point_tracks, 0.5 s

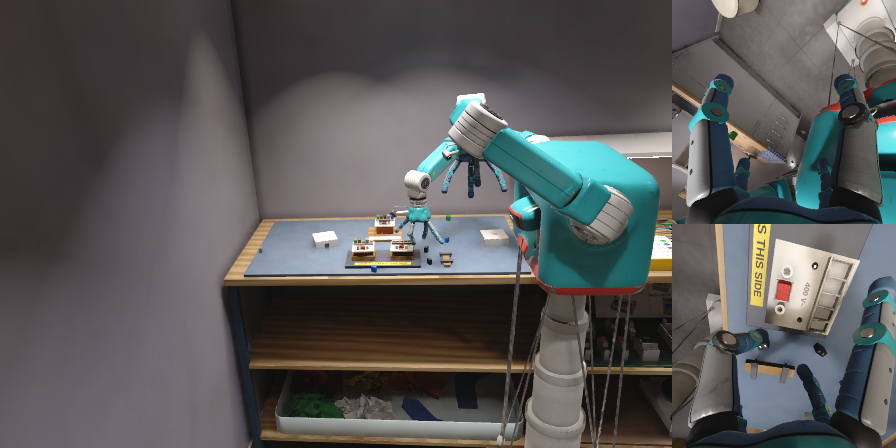R 295 53 1887, 8 93 36, 66 -32 68, 49, tips 0 -31 123, 96 0 109, 0 31 123, -93 0 111. L 350 -89 1343, 0 99 -13, 14 13 98, 126, tips 0 73 123, 73 0 123, 0 -73 123, -73 0 123. Base. Camera 864, -7 -93 -37
0: (417.2, 206.2, 1.844)
1: (412.6, 241.2, 1.863)
2: (423.2, 234.7, 1.910)
3: (0.000, -0.031, 0.123)
4: (0.096, 0.000, 0.109)
5: (0.000, 0.031, 0.123)
6: (-0.093, 0.000, 0.111)
10: (471.5, 141.7, 1.360)
11: (469.9, 193.1, 1.415)
12: (476.6, 181.6, 1.272)
13: (0.000, 0.073, 0.123)
14: (0.073, 0.000, 0.123)
15: (0.000, -0.073, 0.123)
16: (-0.073, 0.000, 0.123)
base: (0.000, 0.000, 0.000)

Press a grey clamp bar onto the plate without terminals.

0: (439.4, 206.7, 1.850)
1: (429.4, 239.0, 1.894)
2: (449.8, 237.5, 1.894)
3: (0.000, -0.033, 0.123)
4: (0.095, 0.000, 0.109)
5: (0.000, 0.033, 0.123)
6: (-0.096, 0.000, 0.109)
10: (471.4, 141.8, 1.359)
11: (469.8, 193.2, 1.415)
12: (476.5, 181.7, 1.271)
